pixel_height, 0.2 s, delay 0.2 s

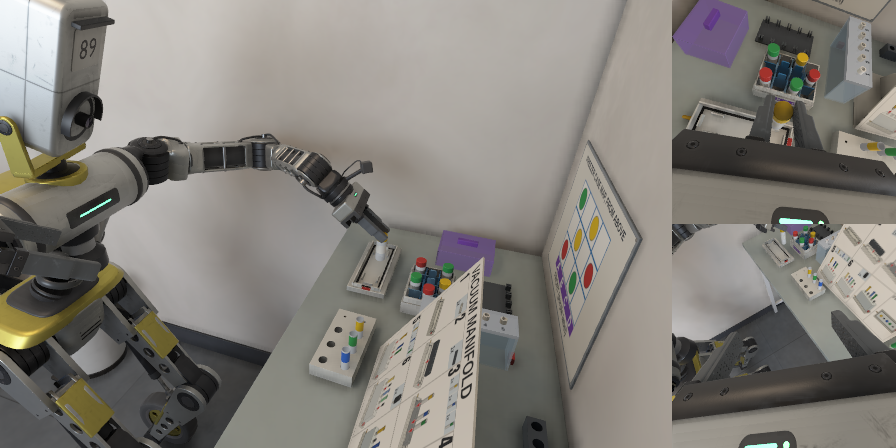R -308 292 414, 56 60 57, 75 -7 -66, 110. L 120 507 823, 75 64 -19, -25 0 -97, 23. Base. Camera 658, 2 51 86, 100 -3 0

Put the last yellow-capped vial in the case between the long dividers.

R064251366 L425229174500507499496 B500500500
